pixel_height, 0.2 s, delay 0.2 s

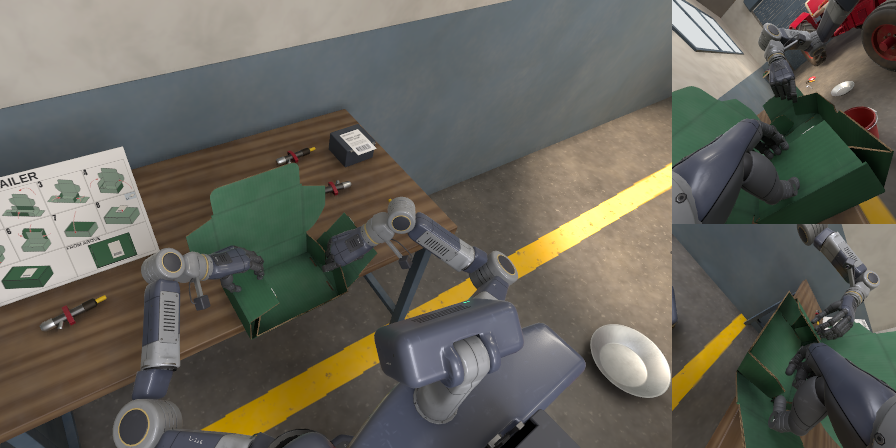R 100 997 724, -18 94 29, -86 -1 -50, 20, tips 17 22 106, 17 71 108, 6 43 74, -10 40 66, -21 39 59. L -126 977 645, 27 95 17, -79 32 -51, 43, tips 15 -18 124, 21 -76 125, 4 -77 125, -12 -77 122, -28 -79 109. Base. Camera 1085, 7 75 65, 100 -9 0

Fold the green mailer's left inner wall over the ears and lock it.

R334270062500500500501t500500500i500500500m500500500r500500500l500500500 L246283097500500499514t495513500i500500500m500500500r500500500l500500500 B500500500
